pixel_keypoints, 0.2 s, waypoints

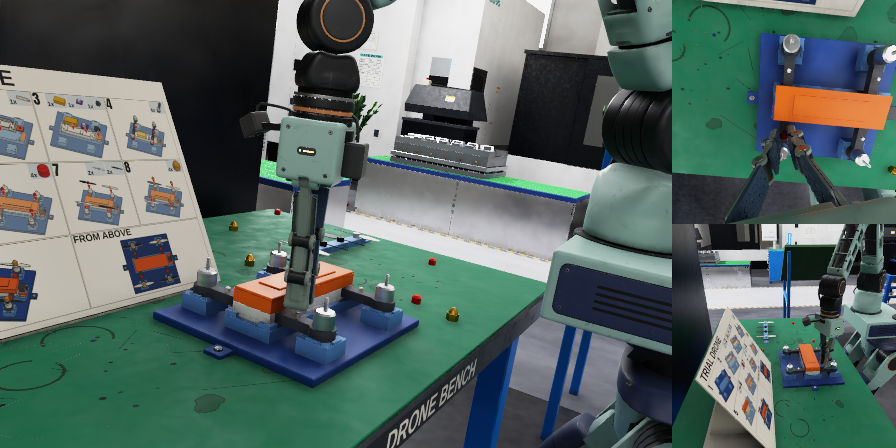R -38 69 672, -13 97 20, 20 -17 96, 13. Base. Camera 287, 13 -97 -21

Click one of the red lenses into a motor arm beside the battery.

R478432500461599504467589497 B500500500
